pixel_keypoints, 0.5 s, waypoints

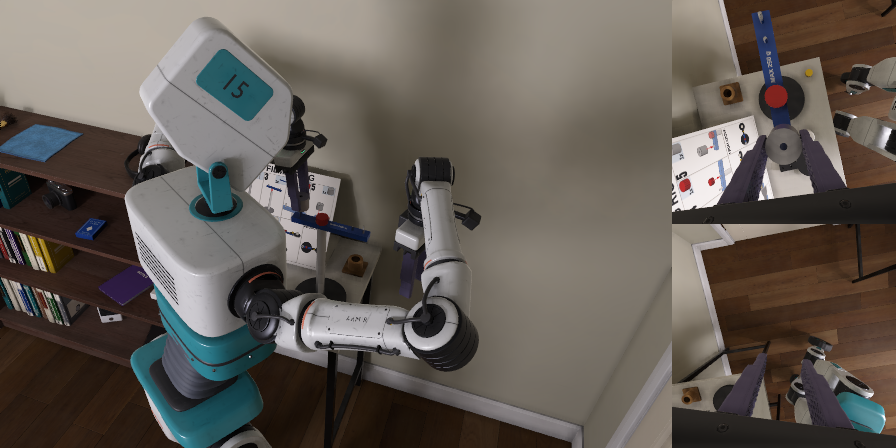R 156 118 1115, -4 79 62, -60 48 -64, 48. L -95 -62 1479, 7 82 57, -40 55 -74, 44. Base. Camera 1929, 4 -79 -61

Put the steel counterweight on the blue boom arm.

R584518500 L459408503459474506468459501 B500500500
